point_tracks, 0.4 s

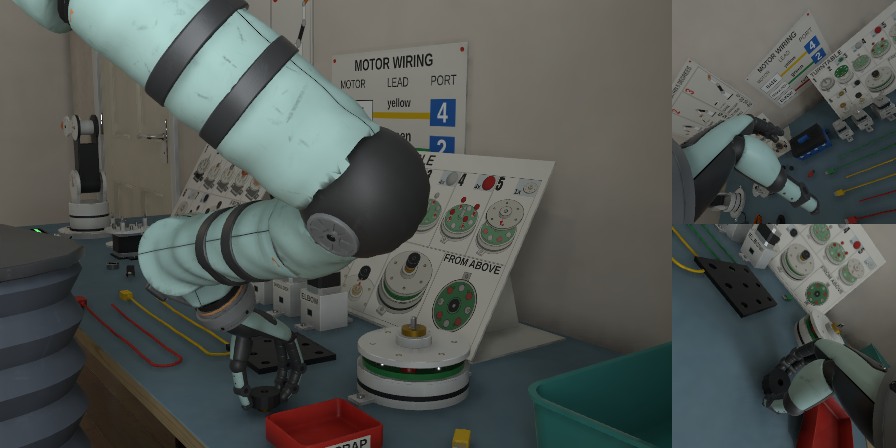R -80 192 824, 0 99 16, 81 -9 58, 30, tips 13 17 105, 20 59 106, 6 59 105. L -337 -301 1143, -1 99 15, -64 11 -76, 81, tips 13 10 103, 18 -89 104, 3 -90 105. Base. Camera 339, 0 -99 -16
0: (262.9, 289.7, 0.805)
1: (245.1, 398.3, 0.809)
2: (283.1, 388.3, 0.838)
3: (0.013, 0.017, 0.105)
4: (0.020, 0.059, 0.106)
5: (0.006, 0.059, 0.105)
10: (116.7, -49.1, 1.124)
11: (90.8, 28.2, 1.105)
12: (146.6, 33.7, 1.181)
13: (0.013, 0.010, 0.103)
14: (0.018, -0.089, 0.104)
15: (0.003, -0.090, 0.105)
base: (0.000, 0.000, 0.000)

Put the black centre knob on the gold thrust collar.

0: (285.2, 258.3, 0.821)
1: (274.0, 364.0, 0.828)
2: (298.1, 357.1, 0.851)
3: (0.014, 0.030, 0.102)
4: (0.019, 0.052, 0.104)
5: (0.005, 0.054, 0.104)
10: (116.6, -49.2, 1.124)
11: (90.7, 28.1, 1.105)
12: (146.5, 33.6, 1.181)
